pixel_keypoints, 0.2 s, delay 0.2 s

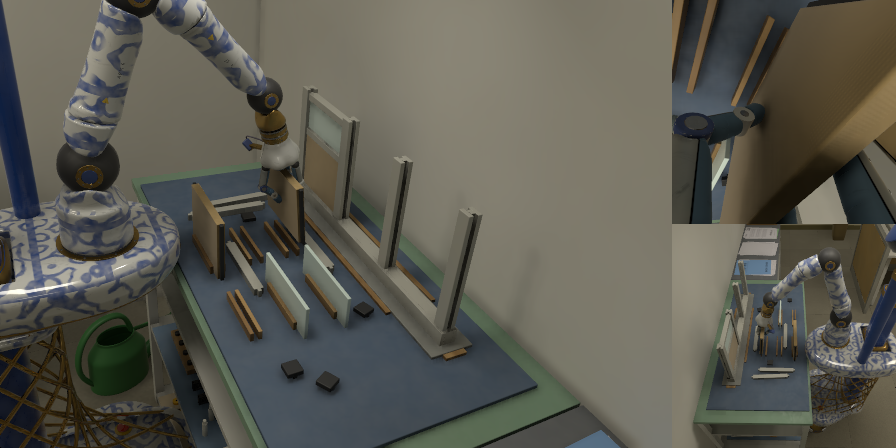R -108 -72 1410, 16 77 62, 88 -40 27, 9, tips 0 -28 145, 5 1 144, -4 0 145. Base. Camera 818, 9 -85 -51

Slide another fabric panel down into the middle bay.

R460329461460406461479394465t500529484i467484466m533483465
